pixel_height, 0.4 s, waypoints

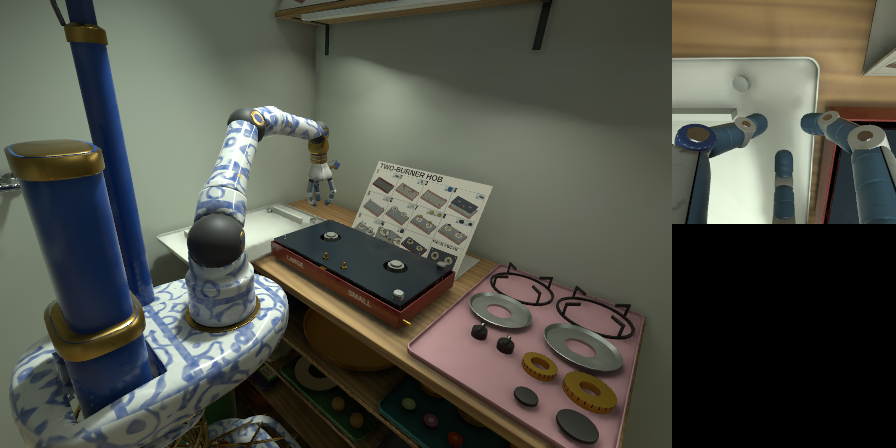R -43 408 1200, 4 100 8, 28 7 -96, 35, tips 0 -25 146, 22 13 147, -22 13 147. Base. Camera 527, 2 38 92, 100 -4 0

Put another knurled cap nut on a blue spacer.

R314201090503479498499i500500499m500500499 B500500500
